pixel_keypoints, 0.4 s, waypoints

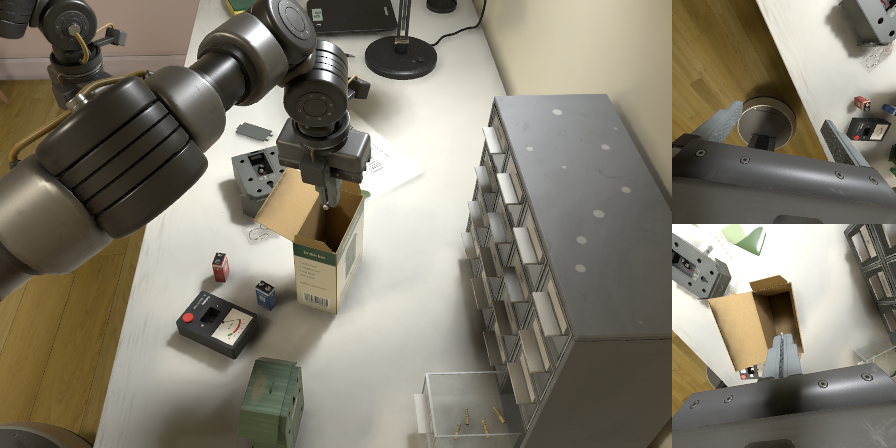R -9 -39 887, 6 57 82, 94 23 -24, 2. L -366 -136 1007, 0 69 73, 79 44 -42, 110. Camera 826, 0 -69 -73

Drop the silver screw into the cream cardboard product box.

R483367507484452506496456507 L247274501
